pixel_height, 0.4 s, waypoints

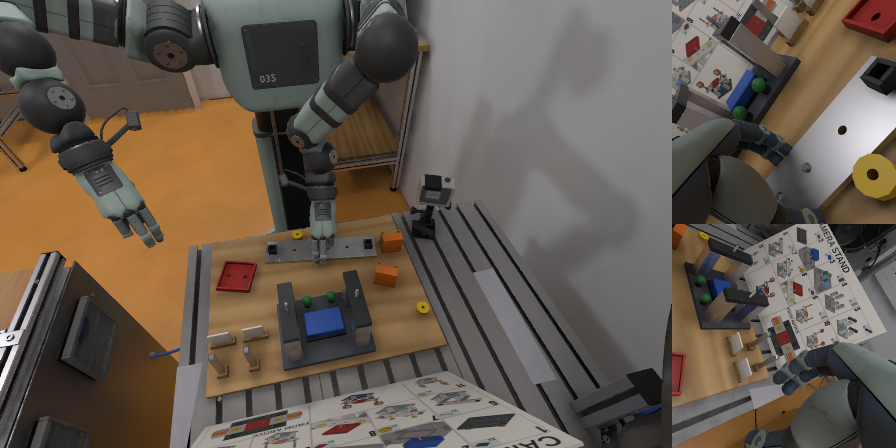R -308 413 354, 0 100 0, 67 0 -74, 44, tips 12 11 104, 20 68 105, 5 68 105, -8 34 55. L -39 613 467, 1 100 -2, -7 2 100, 53, tips 13 -8 104, 20 -74 105, 6 -73 105, -8 -34 50. Base. Camera 635, 0 75 66, 100 0 0

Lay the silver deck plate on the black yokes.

R145227222500498500501t500500500i500500500m500501500r500500499 L319244030500500500480t501477496i499510499m500512498r500499498 B500500500
